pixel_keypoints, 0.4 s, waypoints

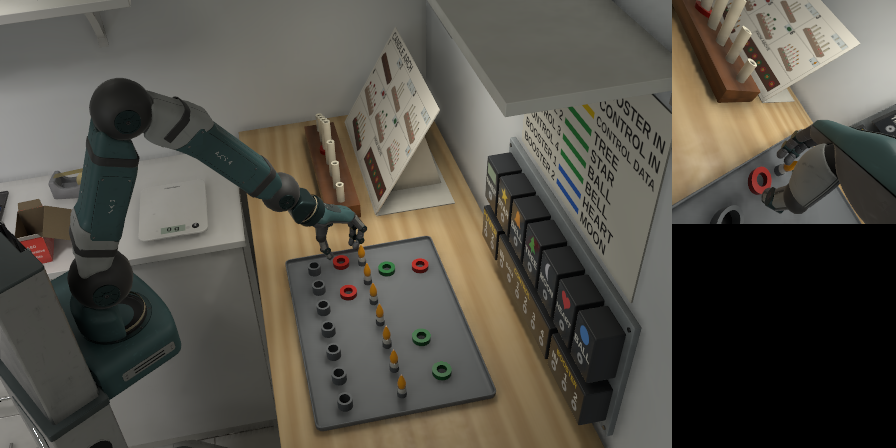R 11 52 1627, 14 80 58, 85 -40 34, 44, tips 15 18 124, 23 77 125, 7 77 125. Base. Camera 1131, -7 -77 -64

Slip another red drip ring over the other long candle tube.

R497486514496560515515545512t500507500i500490500m500490500 B500500500
